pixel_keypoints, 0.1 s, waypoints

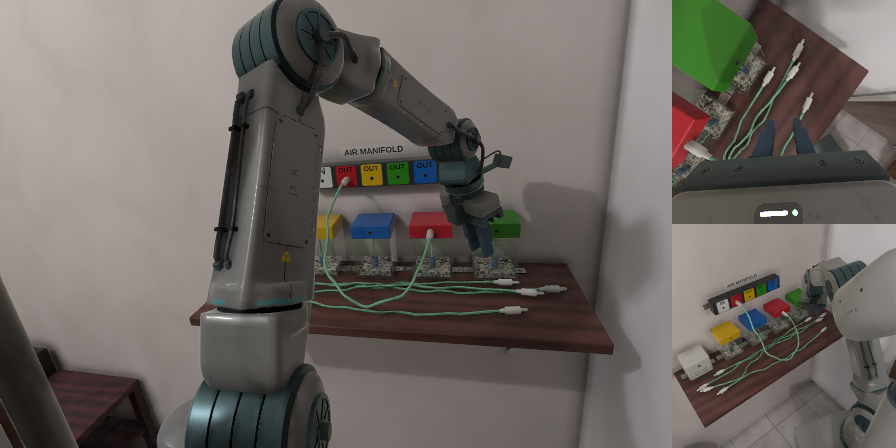R 282 44 760, 37 83 41, 39 26 -88, 25. Camera 459, -12 -94 -33

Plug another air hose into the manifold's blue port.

R633462498643535493657548490
